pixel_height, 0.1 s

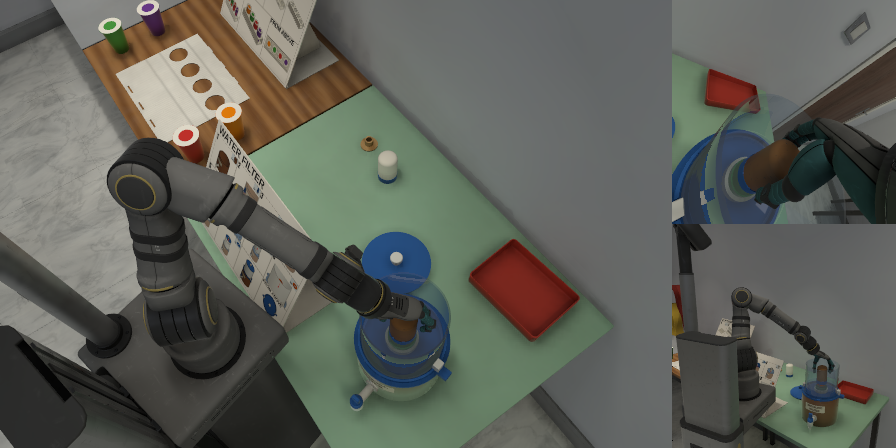R 56 947 333, 0 100 0, 99 0 -17, 60, tips 13 3 105, 18 76 105, 3 75 105. Base. Camera 1199, -6 87 49, 100 7 0

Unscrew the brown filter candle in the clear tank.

R403319251500560500499t500500500i500500500m500500500 B500500500
